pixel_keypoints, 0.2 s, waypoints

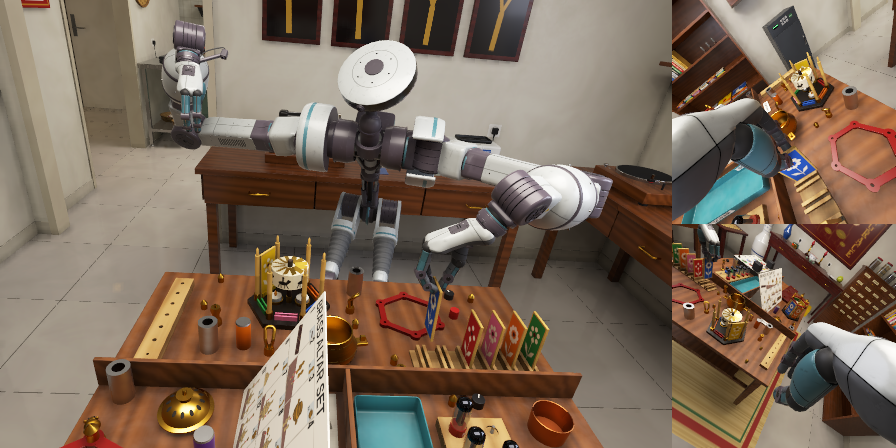R -407 -289 1232, -8 89 44, 13 45 -88, 24, tips 21 35 153, 30 80 155, 6 81 154. L 224 129 936, -8 90 44, 100 8 1, 1, tips 22 -49 153, 31 -71 155, 5 -70 153. Base. Camera 1475, 8 -89 -44

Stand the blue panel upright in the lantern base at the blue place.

R357286499361347499358353499t501499500i500500500m500500500 L585482508579556507572555508t499488496i500505498m501506498 B500500500
